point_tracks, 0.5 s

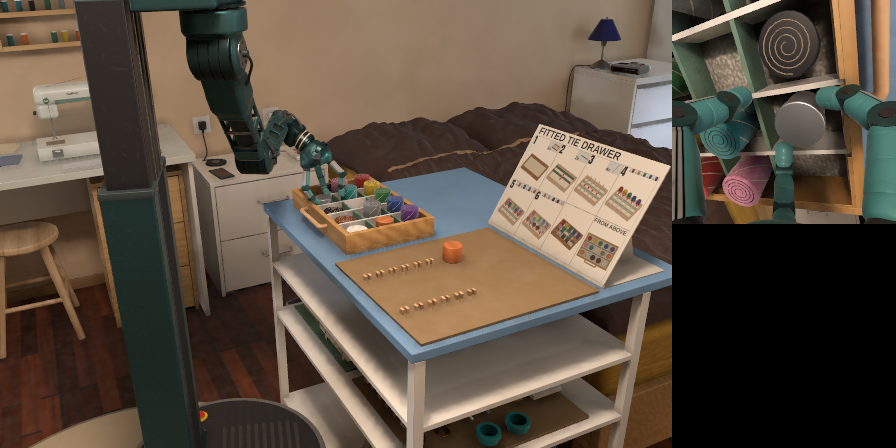R -23 -84 1874, 32 91 25, -88 19 44, 65, tips 0 -41 152, 35 20 152, -35 20 152. Base. Camera 724, -3 -92 -39
0: (313.4, 154.5, 1.844)
1: (340.1, 190.7, 1.856)
2: (314.2, 196.9, 1.893)
3: (0.000, -0.041, 0.152)
4: (0.035, 0.020, 0.152)
5: (-0.035, 0.020, 0.152)
base: (0.000, 0.000, 0.000)

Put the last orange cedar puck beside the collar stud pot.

0: (332.6, 145.4, 1.777)
1: (359.8, 183.5, 1.789)
2: (331.9, 189.5, 1.827)
4: (0.036, 0.021, 0.152)
5: (-0.036, 0.020, 0.153)
